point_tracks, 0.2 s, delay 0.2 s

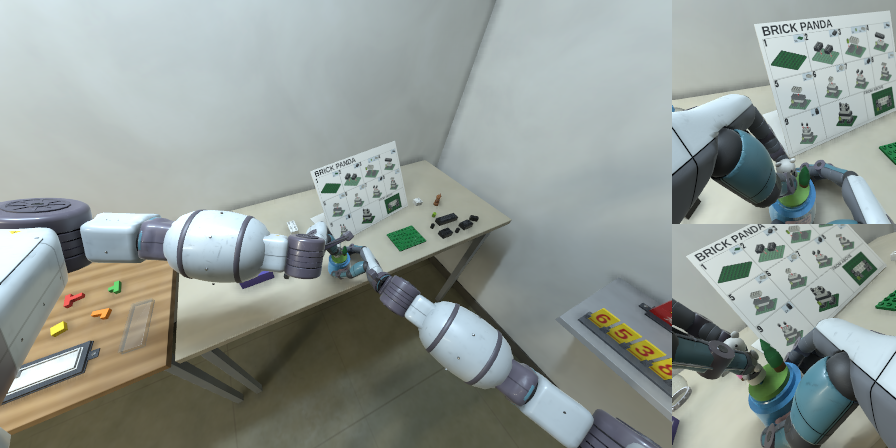R 16 136 792, -82 16 55, 31 -67 67, 72, tips 22 10 153, 30 101 155, 6 104 155. L -1 78 722, 43 45 78, 40 67 -62, 0, tips 23 -44 153, 24 -74 155, 9 -56 78. Head 3 45. Camera 691, 0 -71 -71
0: (370.3, 258.9, 0.726)
1: (335.5, 272.1, 0.761)
2: (343.3, 251.6, 0.823)
3: (0.022, 0.010, 0.153)
4: (0.030, 0.101, 0.155)
5: (0.006, 0.104, 0.155)
10: (316.2, 231.3, 0.629)
11: (336.1, 249.5, 0.716)
12: (333.6, 244.9, 0.728)
13: (0.023, -0.044, 0.153)
14: (0.024, -0.074, 0.155)
15: (0.009, -0.056, 0.078)
head: (0.051, 0.786)

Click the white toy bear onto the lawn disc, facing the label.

0: (370.4, 258.9, 0.726)
1: (336.2, 270.3, 0.766)
2: (342.7, 253.1, 0.817)
3: (0.024, 0.035, 0.151)
4: (0.030, 0.085, 0.153)
5: (0.006, 0.095, 0.154)
10: (316.4, 232.8, 0.633)
11: (336.1, 250.7, 0.720)
12: (333.6, 246.1, 0.732)
13: (0.025, -0.059, 0.149)
14: (0.026, -0.060, 0.150)
